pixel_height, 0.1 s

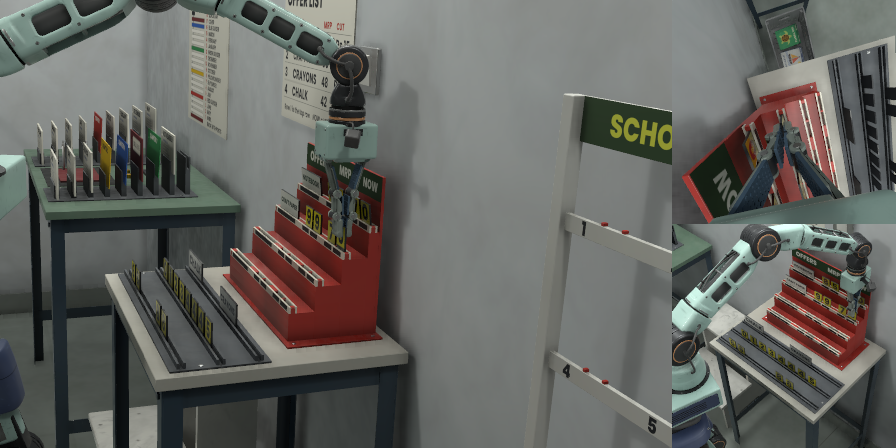R 31 384 1532, 1 100 -1, -93 1 -37, 3. Base. Camera 572, 1 24 97, 100 -5 0

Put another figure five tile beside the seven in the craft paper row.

R341227183500500500515
